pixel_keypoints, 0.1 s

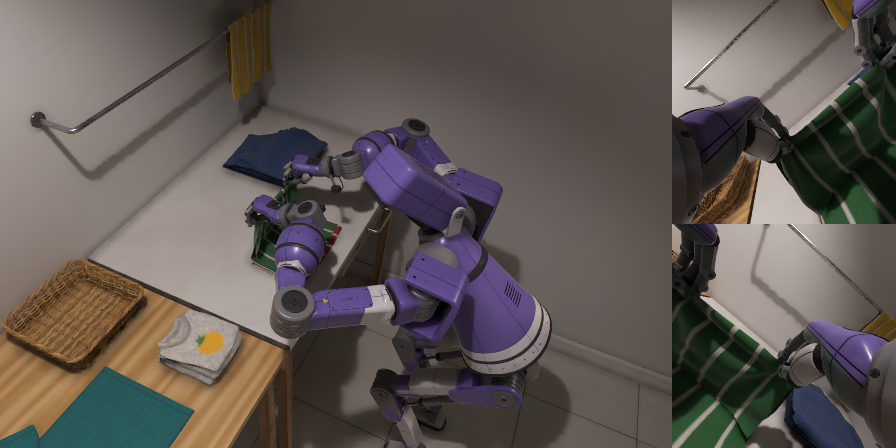R -142 -129 1667, -51 46 73, -81 -55 -22, 0, tips 17 48 121, 25 57 126, 4 55 125, -13 50 121. L -227 -11 1536, -50 46 73, 68 73 0, 0, tips 21 -47 122, 22 -60 127, 4 -47 122, -13 -49 122. Base. Camera 2032, 5 -72 -69

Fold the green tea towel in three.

R475409499459443499454437499t503523487i495479490m501491495r500500500 L442465499427499499422492499t500474485i498525489m500503498r500500500
